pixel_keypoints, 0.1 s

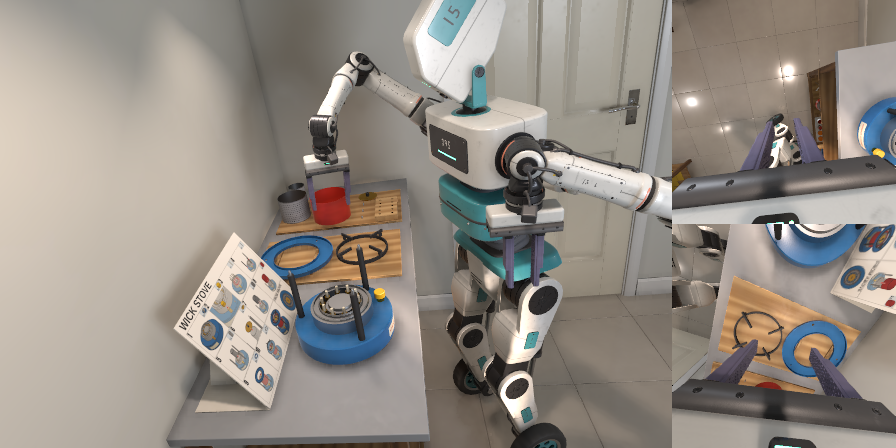R -16 -67 1394, 9 81 58, -98 17 -8, 96. L 378 112 897, 17 87 46, -98 10 18, 37. Base. Camera 829, -18 -87 -45

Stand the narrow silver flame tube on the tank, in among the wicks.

R485413543505455545471464542 L685504500669583500698579500 B500500500
